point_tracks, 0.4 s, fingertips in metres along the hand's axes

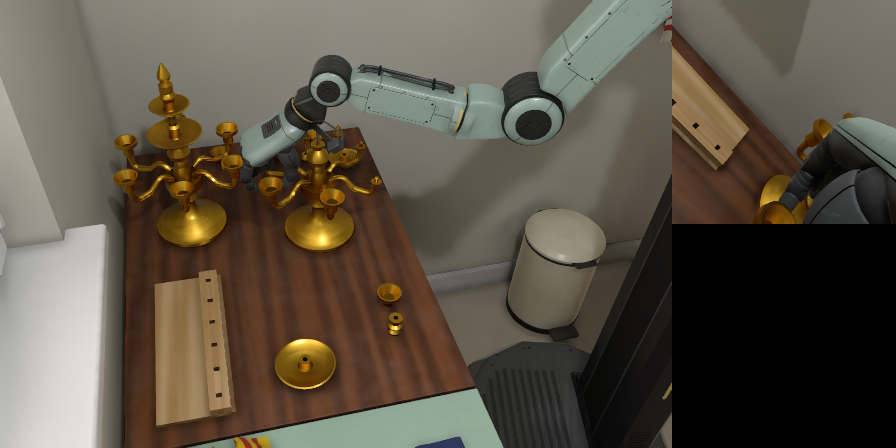R -130 -79 1276, -3 57 82, -98 17 -15, 26, tips 19 24 149, 20 85 150, 8 54 76, -13 52 68. Base. Camera 1009, 0 -74 -68
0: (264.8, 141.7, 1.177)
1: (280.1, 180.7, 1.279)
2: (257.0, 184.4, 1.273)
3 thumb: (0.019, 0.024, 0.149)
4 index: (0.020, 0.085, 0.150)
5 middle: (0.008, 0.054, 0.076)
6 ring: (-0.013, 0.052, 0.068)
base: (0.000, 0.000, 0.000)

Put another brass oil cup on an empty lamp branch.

0: (264.9, 141.3, 1.176)
1: (279.8, 180.5, 1.279)
2: (257.3, 184.1, 1.272)
5 middle: (0.008, 0.053, 0.077)
